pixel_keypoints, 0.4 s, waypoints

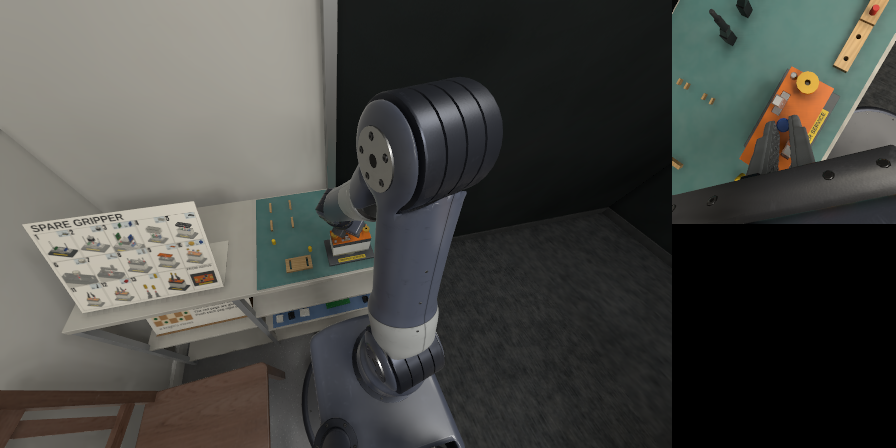R 47 19 737, 23 27 93, 85 42 -33, 14. Base. Head -13 52. Camera 732, 1 -62 -79

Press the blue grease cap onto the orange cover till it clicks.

R506494510511507506516511512 B500500500
